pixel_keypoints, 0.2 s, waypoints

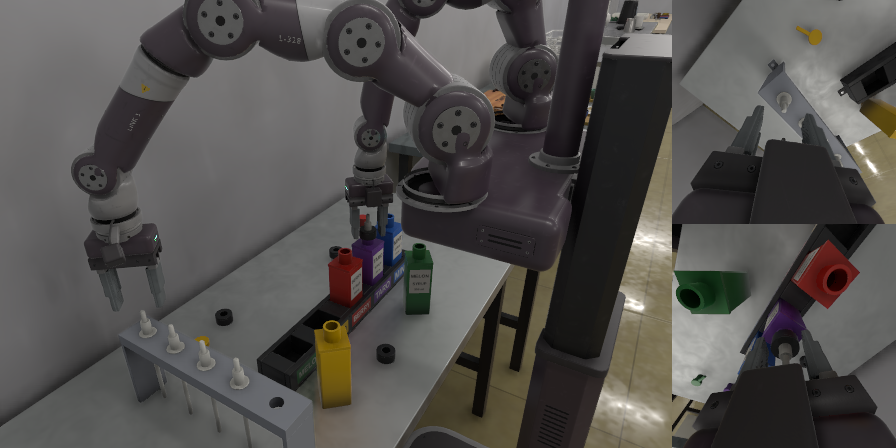R 72 14 1082, 2 89 46, -98 11 -16, 50. L -317 120 781, 3 88 47, 99 -8 9, 56. Base. Camera 688, -3 -89 -46

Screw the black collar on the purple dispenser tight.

R532434500545505503516512497 L285512500 B500500500
